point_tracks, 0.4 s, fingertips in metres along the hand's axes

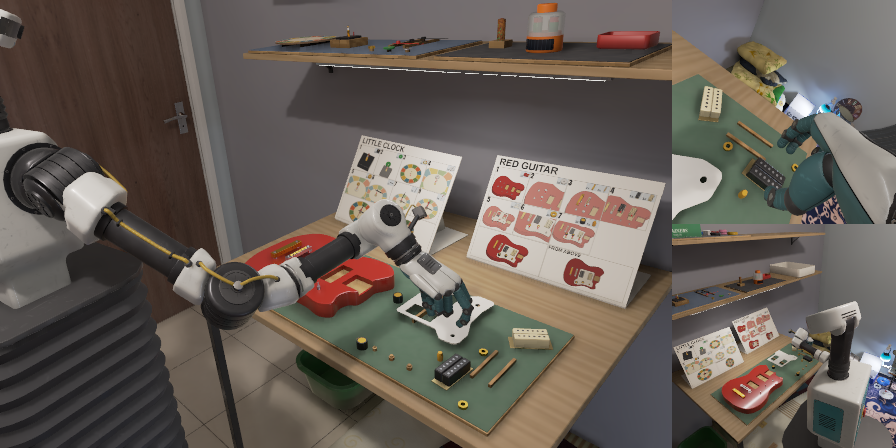R 215 176 1004, 20 88 42, 76 13 -64, 50, tips 15 14 124, 24 79 125, 7 79 125, -10 40 66, -21 39 60. Base. Camera 1504, -8 -91 -41
0: (438.1, 260.6, 0.953)
1: (429.5, 308.8, 1.026)
2: (461.7, 317.6, 0.981)
3 thumb: (0.015, 0.014, 0.124)
4 index: (0.024, 0.079, 0.125)
5 middle: (0.007, 0.079, 0.125)
6 ring: (-0.010, 0.040, 0.066)
7 little: (-0.021, 0.039, 0.060)
base: (0.000, 0.000, 0.000)

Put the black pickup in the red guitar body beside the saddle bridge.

0: (452.4, 293.5, 0.945)
1: (437.1, 338.6, 1.019)
2: (466.6, 354.4, 0.970)
5 middle: (0.006, 0.080, 0.125)
6 ring: (-0.010, 0.040, 0.065)
7 little: (-0.021, 0.039, 0.059)
